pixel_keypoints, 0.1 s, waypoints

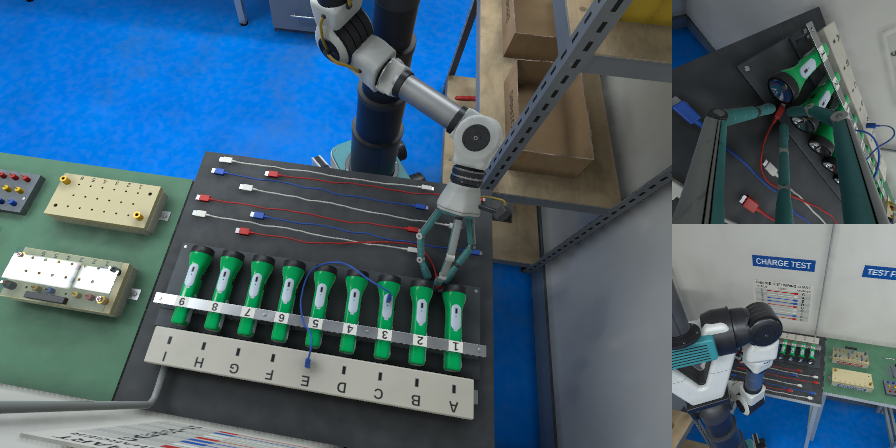R 210 112 794, -17 93 32, -92 -4 -38, 23, tips 0 -22 200, 10 6 198, -18 10 200. Base. Camera 1594, 0 -42 -91

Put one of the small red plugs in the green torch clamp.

R610484538609568513590568507t500501500i505503500m502499500 B500500500
